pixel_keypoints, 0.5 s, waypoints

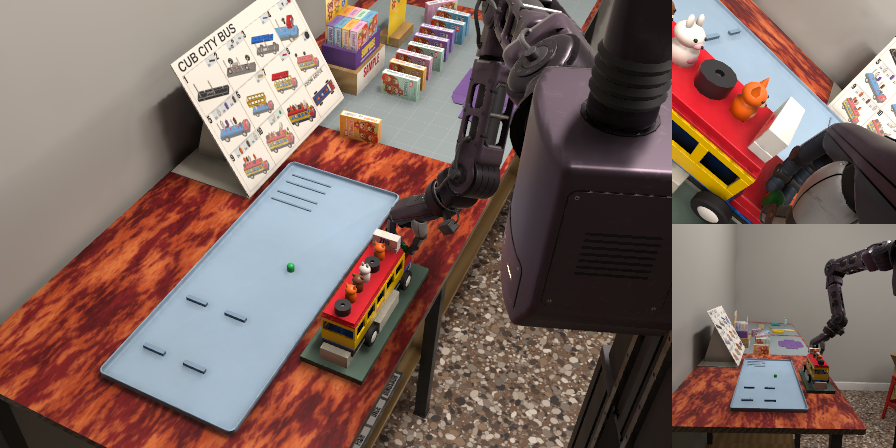R 119 39 1329, 0 75 66, -89 -30 34, 7, tips 13 29 105, 20 50 106, 5 48 105, -8 35 50, -18 34 46. Base. Camera 987, 0 -75 -66

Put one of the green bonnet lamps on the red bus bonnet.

R572448498577534497559525499t500495500i500504500m500504500r500499501l500500500
